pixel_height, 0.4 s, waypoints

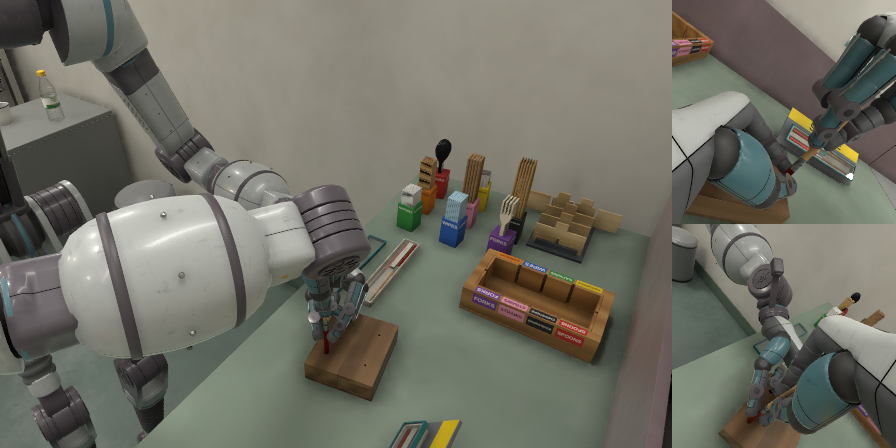R -16 548 558, 1 100 1, 15 -1 99, 0, tips 23 46 153, 25 68 155, 9 56 78. L -15 622 566, -21 35 -91, -97 1 23, 0, tips 21 -45 153, 25 -69 155, 9 -56 78. Camera 706, 0 58 81, 100 0 0

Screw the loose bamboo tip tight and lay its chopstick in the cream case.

R326301157500548500500t502509497i501490497m500500500 L327330084t502488497i502512496m500500500
